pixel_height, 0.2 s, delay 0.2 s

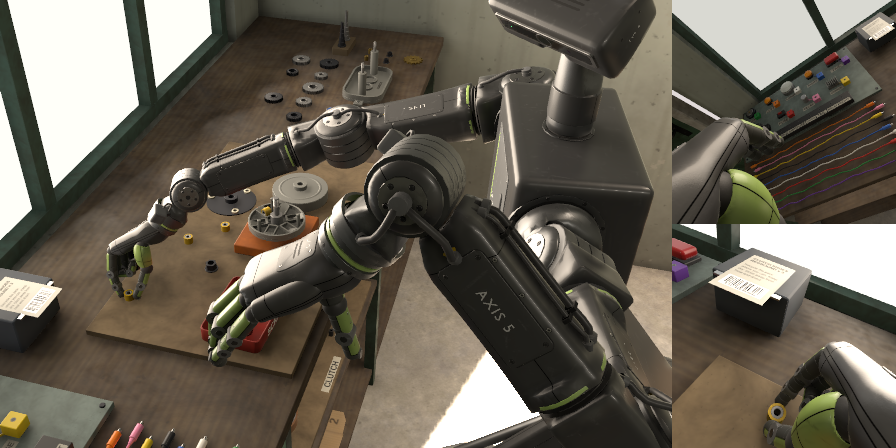R -369 947 1074, -6 91 -41, -99 1 16, 6, tips 16 31 124, 16 60 125, 6 44 69, -10 40 61, -21 40 55. L -38 519 519, 0 100 0, 99 0 -12, 96, tips 15 12 123, 21 -106 124, 4 -106 125, -13 -107 122, -28 -104 102. Base. Camera 976, 1 59 81, 100 -1 0

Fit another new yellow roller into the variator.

R127286038500500500494t500507498i501495499m500500497r499501497l500501497 L288341457 B500500500
